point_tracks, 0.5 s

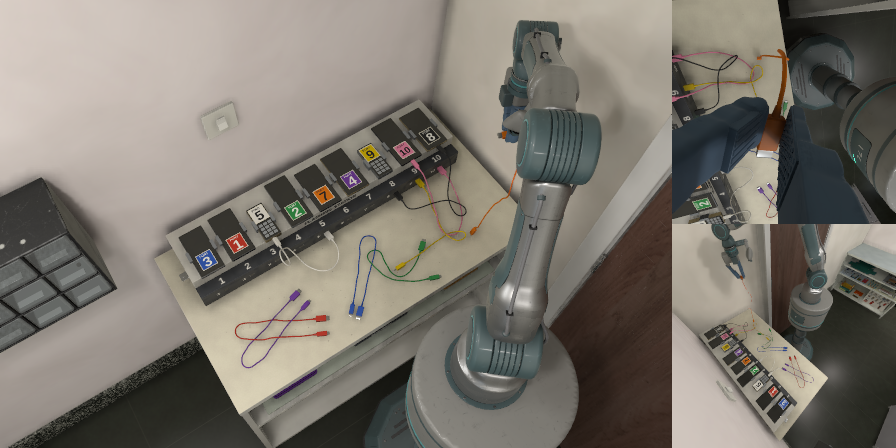R 397 -199 1402, 4 63 78, 9 77 -63, 14. Base. Camera 2403, -3 -48 -88
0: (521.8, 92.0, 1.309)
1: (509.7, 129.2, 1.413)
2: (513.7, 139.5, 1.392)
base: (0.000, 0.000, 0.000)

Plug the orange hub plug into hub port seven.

0: (530.4, 70.9, 1.269)
1: (517.4, 111.6, 1.371)
2: (520.4, 120.1, 1.354)
